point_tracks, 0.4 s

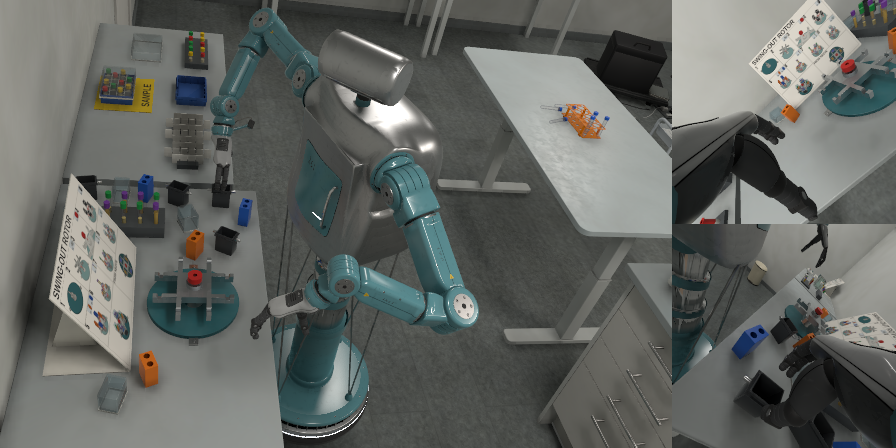R -349 -136 1978, -18 75 64, 5 66 -75, 56, tips 15 11 124, 21 83 126, 4 82 125. L -123 238 1441, -18 74 64, 97 3 23, 96, tips 15 10 124, 21 -102 125, 4 -103 125. Base. Camera 1329, 18 -75 -64
0: (224.1, 146.5, 1.901)
1: (222.5, 171.2, 2.007)
2: (220.3, 186.2, 1.949)
3: (0.015, 0.011, 0.124)
4: (0.021, 0.083, 0.126)
5: (0.004, 0.082, 0.125)
10: (287.1, 293.3, 1.364)
11: (305.4, 329.3, 1.455)
12: (254.0, 329.5, 1.428)
13: (0.015, 0.010, 0.124)
14: (0.021, -0.102, 0.125)
15: (0.004, -0.103, 0.125)
base: (0.000, 0.000, 0.000)

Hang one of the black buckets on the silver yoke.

0: (224.2, 147.1, 1.905)
1: (222.5, 171.7, 2.011)
2: (220.5, 186.7, 1.954)
4: (0.022, 0.082, 0.126)
5: (0.004, 0.081, 0.125)
10: (287.0, 293.3, 1.364)
11: (305.4, 329.3, 1.454)
12: (254.0, 329.6, 1.427)
15: (0.004, -0.104, 0.125)
